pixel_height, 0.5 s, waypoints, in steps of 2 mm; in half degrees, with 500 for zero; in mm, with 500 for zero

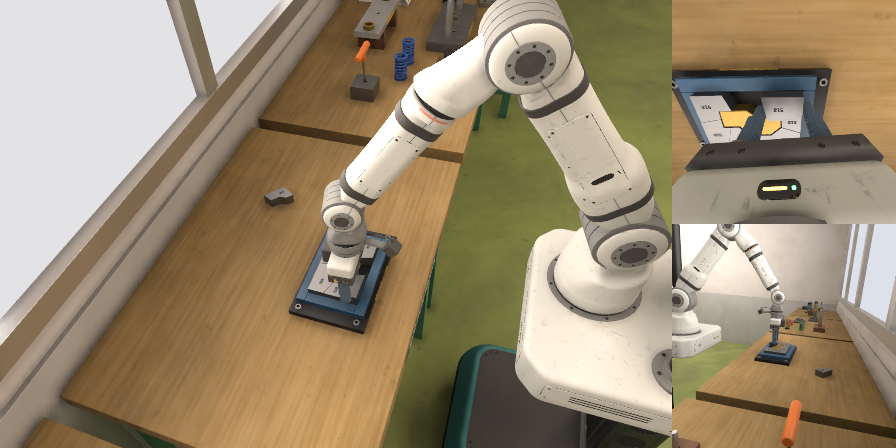R -31 845 590, 0 100 -1, -26 -1 -97, 55. Camera 1720, -5 75 66, 100 7 0

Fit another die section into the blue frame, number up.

R349286432500500500490
